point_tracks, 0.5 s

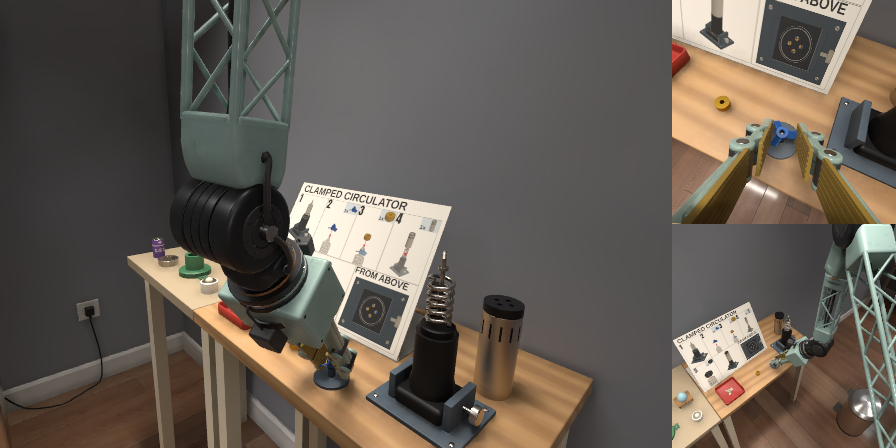R -8 216 610, 28 65 71, 87 13 -47, 34. Camera 395, 3 -97 -23
0: (305.1, 323.8, 0.525)
1: (315.7, 353.3, 0.622)
2: (345.2, 363.5, 0.597)

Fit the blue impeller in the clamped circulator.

0: (302.2, 260.7, 0.509)
1: (323.0, 304.4, 0.600)
2: (346.3, 312.0, 0.574)
